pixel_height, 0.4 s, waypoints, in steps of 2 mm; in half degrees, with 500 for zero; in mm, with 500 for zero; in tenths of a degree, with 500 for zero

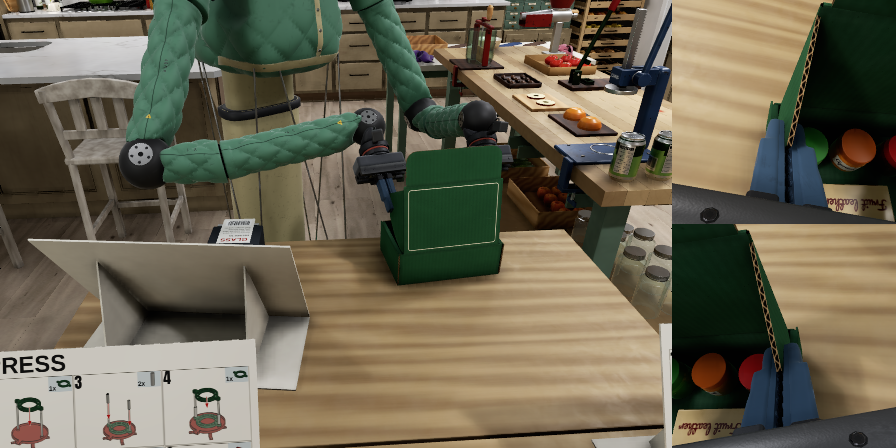R 114 509 980, 23 61 -76, -95 -3 -31, 2. L 343 510 1020, 4 62 -79, -100 2 -3, 2. Base. Camera 1449, -1 49 87, 100 2 0

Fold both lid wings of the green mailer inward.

R394208461479522490498 L482200461475478502498 B500500500
